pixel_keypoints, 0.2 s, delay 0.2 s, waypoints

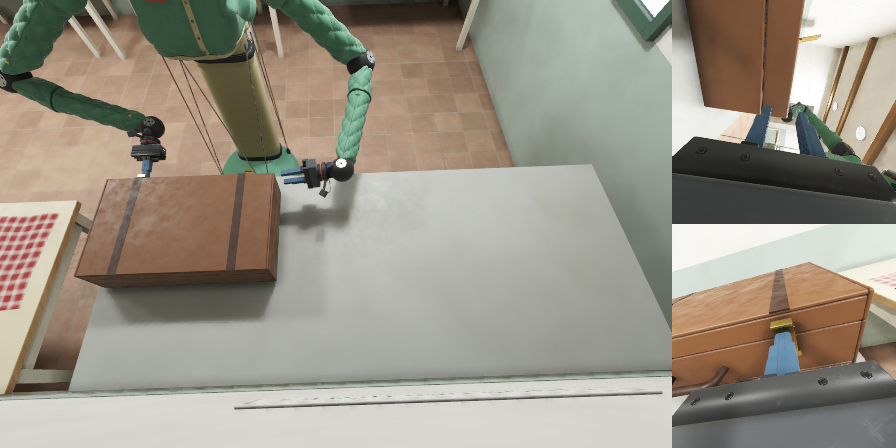R -725 -185 1195, 4 96 -27, -100 4 0, 0. L -184 -170 1146, -99 13 5, -12 -52 -84, 35. Base. Camera 1894, -2 -43 -90

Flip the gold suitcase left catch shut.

R315381504313423503309424503 L480404512447410524452423509 B500500500
